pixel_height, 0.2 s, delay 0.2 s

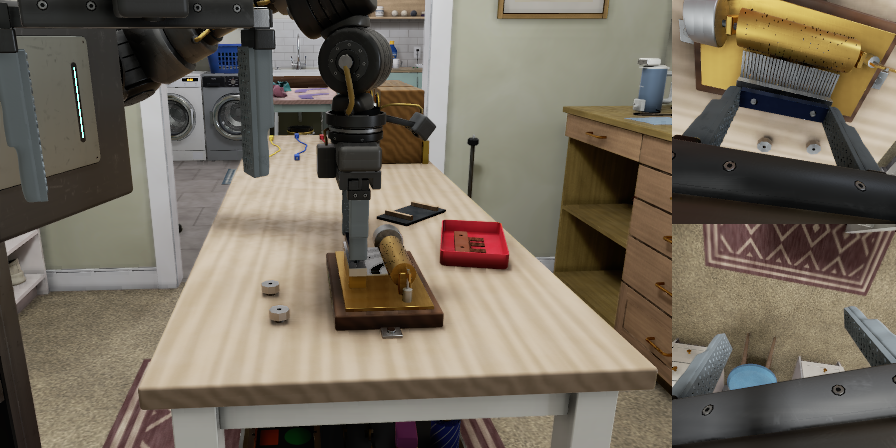R -103 67 329, 0 100 0, 89 0 46, 110. L 21 232 690, -1 100 0, 8 0 -100, 81. Camera 307, 0 30 95, 100 0 0

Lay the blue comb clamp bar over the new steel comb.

R152163240 L353237073500500500494
